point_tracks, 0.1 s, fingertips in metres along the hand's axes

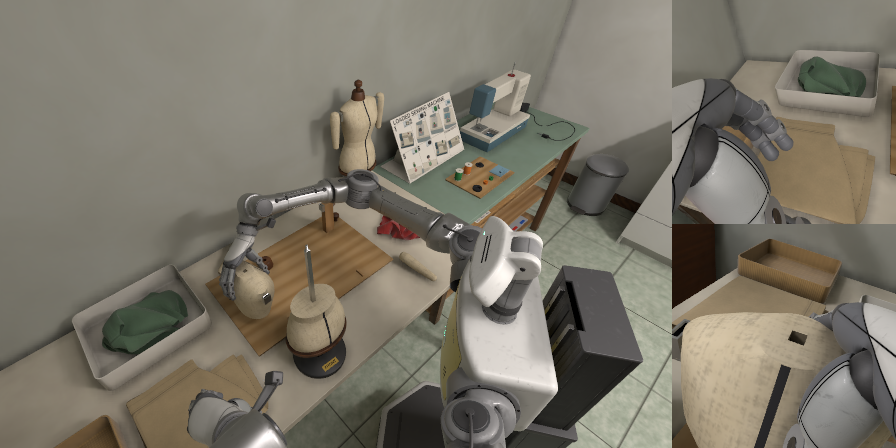R -254 178 1128, 29 87 39, -69 47 -55, 104, tips 8 -12 132, 25 117 130, 7 117 134, -11 114 130. L -182 331 686, 12 38 92, 97 13 -19, 61, tips 12 -13 134, 25 -89 135, 7 -89 136, -11 -44 71. Base. Camera 1063, -3 -73 -69
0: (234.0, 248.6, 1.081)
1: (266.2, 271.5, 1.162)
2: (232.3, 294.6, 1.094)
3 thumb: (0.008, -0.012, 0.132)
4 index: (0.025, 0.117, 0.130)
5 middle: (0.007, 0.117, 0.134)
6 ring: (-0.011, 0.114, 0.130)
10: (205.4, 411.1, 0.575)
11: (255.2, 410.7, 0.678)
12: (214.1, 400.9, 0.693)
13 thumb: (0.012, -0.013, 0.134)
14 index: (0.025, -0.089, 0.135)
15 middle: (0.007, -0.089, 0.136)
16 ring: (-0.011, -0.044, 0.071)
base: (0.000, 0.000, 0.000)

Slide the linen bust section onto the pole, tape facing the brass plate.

0: (235.2, 237.1, 1.051)
1: (266.8, 264.7, 1.123)
2: (230.2, 283.5, 1.067)
3 thumb: (0.014, 0.025, 0.133)
4 index: (0.024, 0.102, 0.134)
5 middle: (0.007, 0.095, 0.136)
6 ring: (-0.011, 0.100, 0.133)
10: (205.5, 411.2, 0.575)
11: (255.3, 410.8, 0.678)
12: (214.1, 401.0, 0.693)
13 thumb: (0.013, -0.012, 0.133)
15 middle: (0.006, -0.090, 0.135)
16 ring: (-0.011, -0.044, 0.072)
